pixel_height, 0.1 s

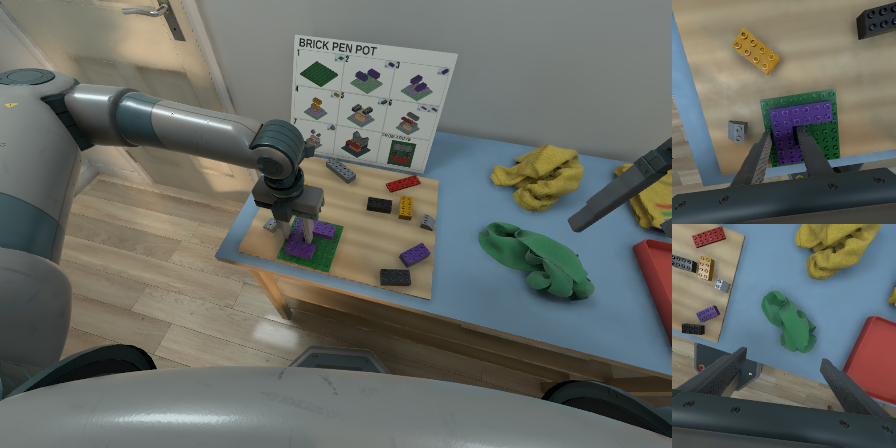R 439 329 215, 0 100 0, 100 0 -7, 128. L -92 534 319, 0 100 0, 96 0 -28, 45. Camera 566, 0 84 55, 100 0 0

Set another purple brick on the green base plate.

R626224236500500500500 L297234032500500500504
